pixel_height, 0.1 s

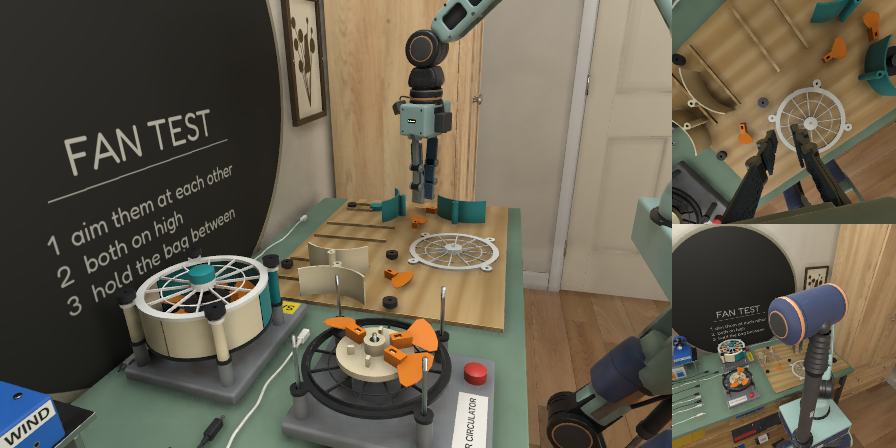R 168 278 891, -1 100 1, 69 0 72, 26. Base. Camera 442, -2 36 93, 100 6 0

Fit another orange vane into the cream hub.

R424185159501499499500
